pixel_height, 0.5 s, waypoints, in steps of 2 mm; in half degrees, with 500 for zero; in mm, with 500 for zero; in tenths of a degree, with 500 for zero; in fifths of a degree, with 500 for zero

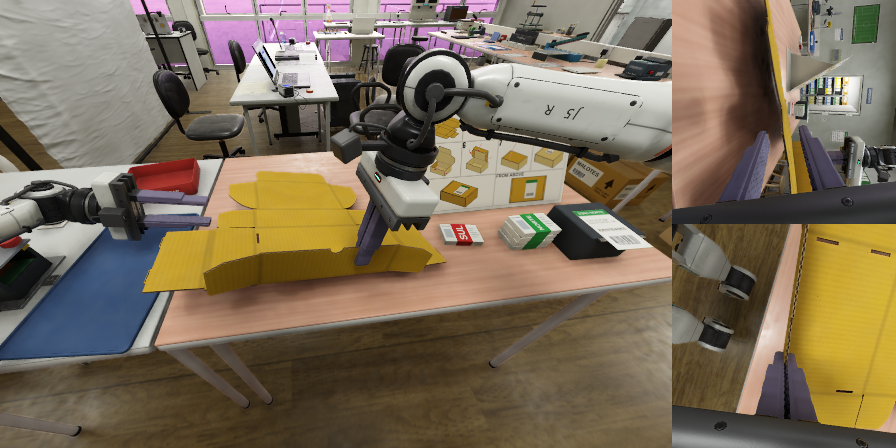R 44 322 256, -21 98 -6, -27 0 96, 2. L -282 338 387, 96 22 17, 19 -97 17, 40. Base. Head 0 44. Camera 1241, 0 70 72, 100 0 0

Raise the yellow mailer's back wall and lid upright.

R361255460500500500498 L202213449498499499500 B500500500
